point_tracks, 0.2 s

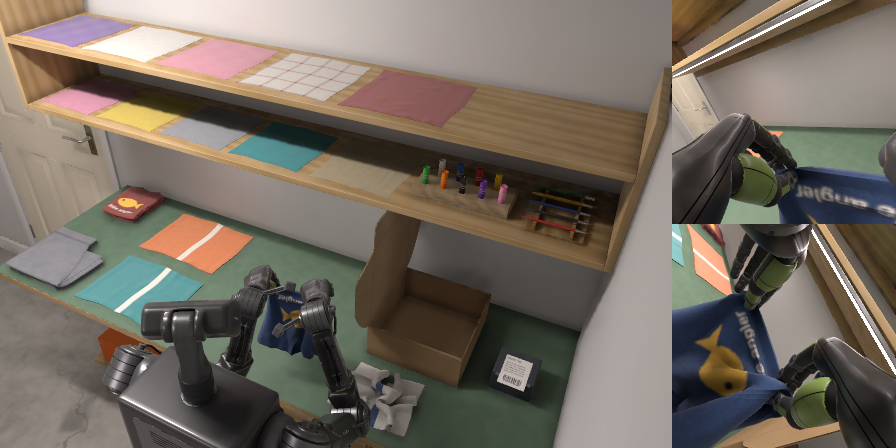R -44 217 1535, 26 41 87, -35 -80 49, 1, tips 17 42 123, 21 58 126, 4 58 125, -13 52 122, -28 54 109. L -166 176 1584, 27 41 87, 25 85 -47, 0, tips 15 -39 123, 21 -53 126, 4 -53 126, -13 -47 122, -28 -49 109. Base. Camera 1384, 0 -82 -58
0: (304.7, 289.8, 1.431)
1: (319.8, 307.1, 1.530)
2: (317.2, 300.4, 1.540)
3: (0.017, 0.042, 0.123)
4: (0.021, 0.058, 0.126)
5: (0.004, 0.058, 0.125)
6: (-0.013, 0.052, 0.122)
7: (-0.028, 0.054, 0.109)
10: (258.1, 272.3, 1.479)
11: (275.6, 290.0, 1.579)
12: (274.2, 283.5, 1.589)
13: (0.015, -0.039, 0.123)
14: (0.021, -0.053, 0.126)
15: (0.004, -0.053, 0.126)
16: (-0.013, -0.047, 0.122)
17: (-0.028, -0.049, 0.109)
base: (0.000, 0.000, 0.000)

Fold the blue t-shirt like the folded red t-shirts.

0: (304.8, 289.8, 1.430)
1: (319.8, 307.0, 1.530)
2: (317.4, 300.5, 1.540)
3: (0.017, 0.054, 0.118)
4: (0.021, 0.049, 0.122)
5: (0.005, 0.054, 0.123)
10: (257.9, 272.2, 1.479)
11: (275.5, 289.9, 1.579)
12: (274.0, 283.4, 1.589)
13: (0.017, -0.054, 0.118)
14: (0.020, -0.044, 0.122)
15: (0.005, -0.047, 0.123)
16: (-0.013, -0.048, 0.122)
17: (-0.028, -0.050, 0.109)
base: (0.000, -0.059, 0.000)
